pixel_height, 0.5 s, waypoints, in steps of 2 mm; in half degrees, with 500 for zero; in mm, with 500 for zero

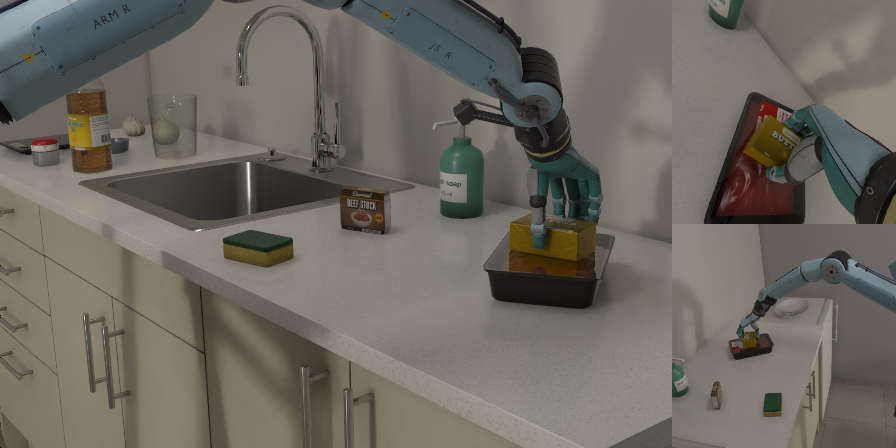R 283 342 1222, 1 100 -1, 58 0 81, 58, tips 15 9 125, 21 82 125, 4 81 126, -13 81 121, -27 82 109. Camera 1326, -1 26 97, 100 3 0

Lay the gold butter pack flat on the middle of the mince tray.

R541208506500500500511t500493500i500507500m500508500r500508500l500506500
